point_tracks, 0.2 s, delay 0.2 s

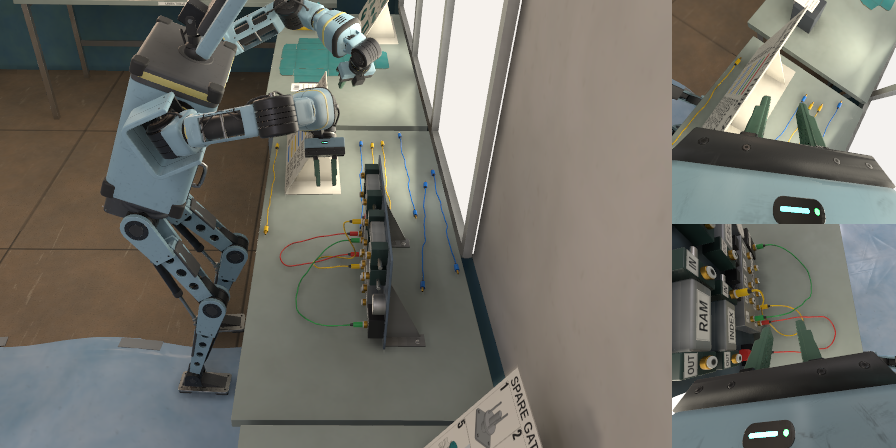R -27 -118 1755, 5 100 -4, -100 5 -7, 33. L 39 -468 2088, -26 24 94, 93 -22 31, 37. Base. Camera 1218, 1 -80 -61
0: (323.1, 138.3, 1.760)
1: (334.7, 180.4, 1.757)
2: (315.8, 181.2, 1.753)
10: (357.0, 65.5, 1.975)
11: (354.5, 81.3, 2.096)
12: (338.7, 83.8, 2.079)
base: (0.000, 0.000, 0.000)

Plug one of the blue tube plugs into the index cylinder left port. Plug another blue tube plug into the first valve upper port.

0: (323.0, 138.4, 1.759)
1: (334.5, 180.5, 1.756)
2: (315.6, 181.3, 1.752)
10: (356.9, 65.5, 1.974)
11: (354.4, 81.3, 2.095)
12: (338.6, 83.8, 2.078)
base: (0.031, 0.060, 0.000)
